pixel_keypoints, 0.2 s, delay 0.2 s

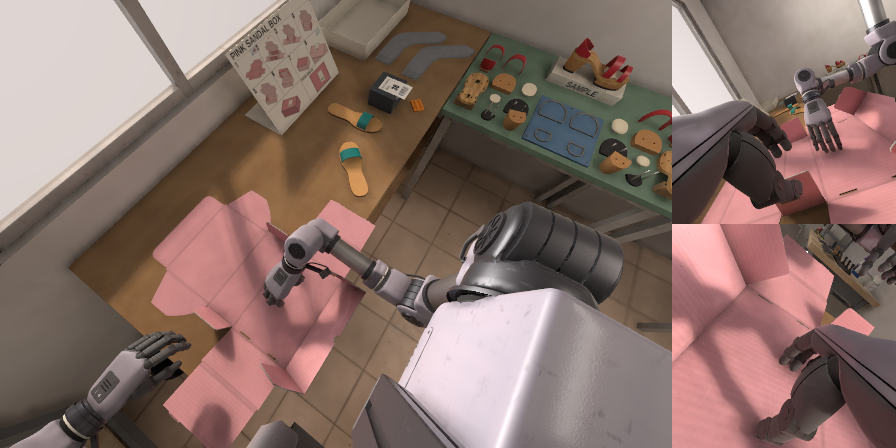R -139 200 731, -1 36 93, -68 68 -27, 73, tips 17 3 124, 24 90 126, 5 91 125, -15 92 122, -37 92 108. L -348 291 536, 38 2 93, -37 92 13, 37, tips 15 -21 125, 23 -73 125, 5 -73 125, -13 -73 122, -34 -74 110. Base. Camera 1591, 0 -36 -93

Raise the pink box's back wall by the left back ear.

R448590516465582511445613516t499501500i500501500m500500501r500500500l500500500 L305652631354656587364628604t500500500i500500500m500500500r500500500l500499500
